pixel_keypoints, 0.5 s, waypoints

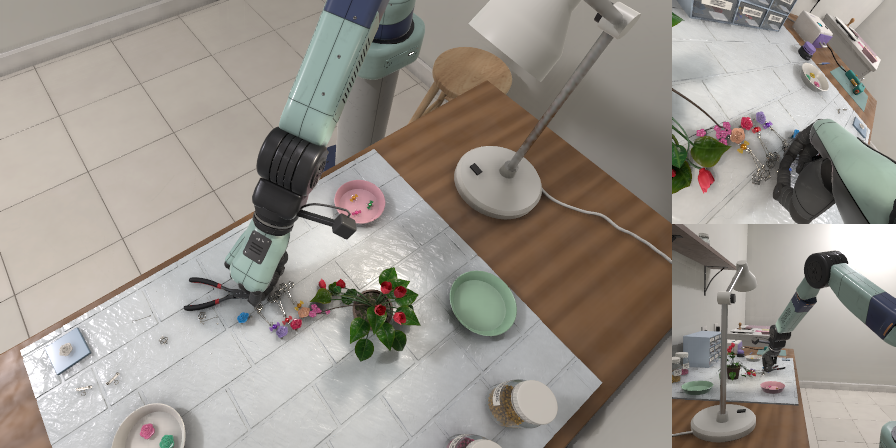R -112 106 623, -4 48 88, -52 74 -42, 0, tips 17 39 106, 19 51 108, 6 44 67, -10 40 60, -21 40 54. Camera 606, 4 -48 -88

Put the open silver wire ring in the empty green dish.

R421543474435580478428595477t501503498i500497499m500501500r500501500l500500500
